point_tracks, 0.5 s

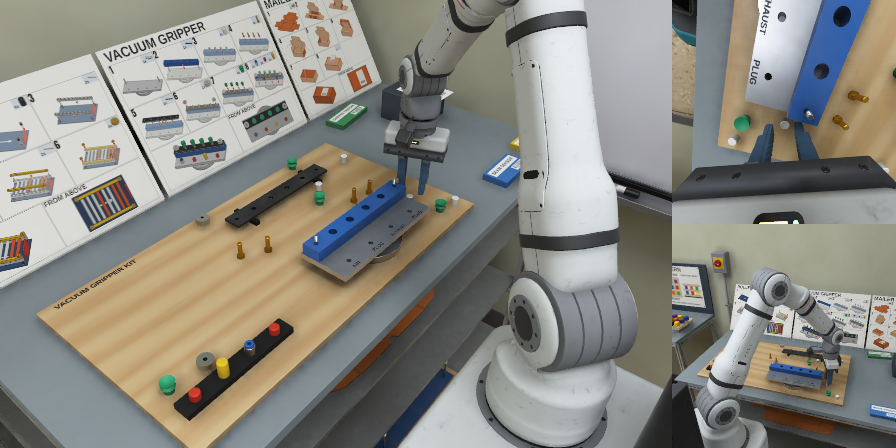R 146 -74 1145, -1 80 60, -95 -20 24, 28. Base. Camera 680, 1 -80 -60
0: (416.7, 128.6, 1.074)
1: (423.0, 186.8, 1.139)
2: (398.7, 182.4, 1.151)
base: (0.000, 0.000, 0.000)

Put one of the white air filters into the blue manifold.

0: (414.9, 136.2, 1.083)
1: (421.3, 193.5, 1.149)
2: (397.1, 189.0, 1.161)
